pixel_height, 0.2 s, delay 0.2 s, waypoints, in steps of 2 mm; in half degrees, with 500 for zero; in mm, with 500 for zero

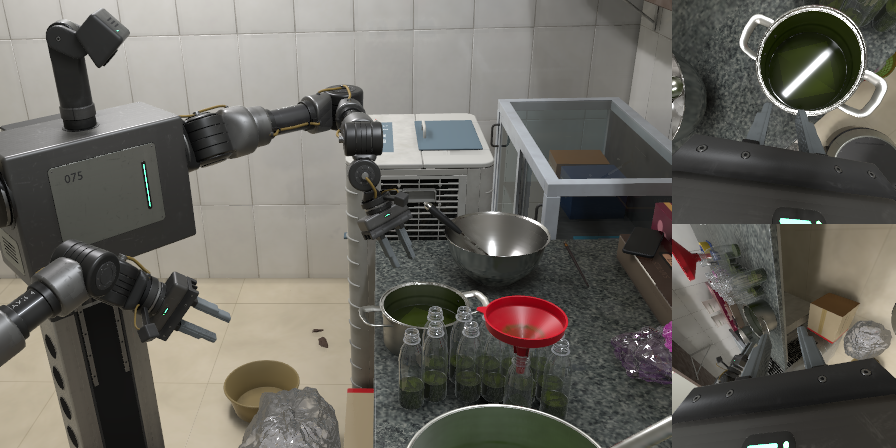R -241 699 1083, 75 61 24, -60 79 -13, 38. L 125 738 1400, 40 88 -25, -83 23 -51, 34. Camera 1728, -1 42 91, 100 3 0

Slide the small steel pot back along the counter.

R216325514 L372281488522519491500
